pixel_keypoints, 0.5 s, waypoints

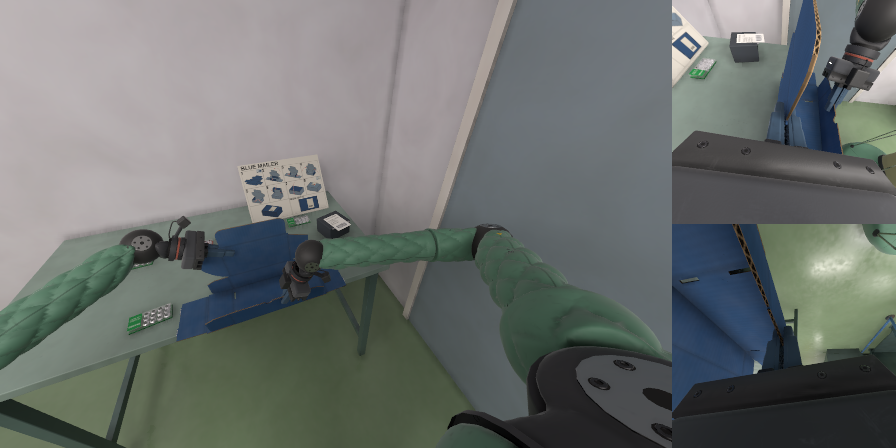R -164 239 718, -46 73 51, 38 68 -63, 3. L -330 86 697, 79 14 59, 38 65 -66, 3. Base. Camera 1528, 0 -81 -58

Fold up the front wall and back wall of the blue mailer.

R458559544446601513447605519 L350515570393525554394523547 B500500500
